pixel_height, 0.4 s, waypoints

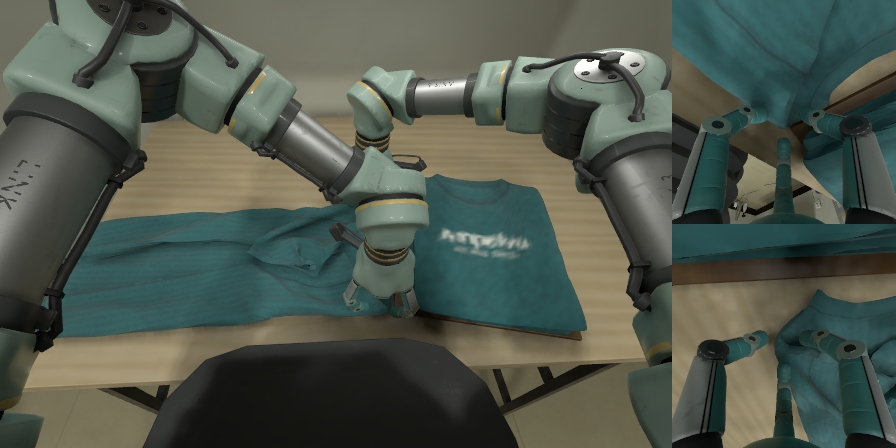R 63 503 474, 0 100 0, -67 0 -74, 42, tips 0 -29 147, 25 14 147, -25 15 147. L 76 503 251, 6 100 0, 21 -1 98, 42, tips 0 29 147, 25 -15 147, -25 -15 147. Base. Head -3 50. Camera 538, 0 77 64, 100 0 0

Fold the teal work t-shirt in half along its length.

R364209016500500500501t500500500i500500500m500500500 L378304015500500500500t500500500i500500500m500500500 B500500500 E501500
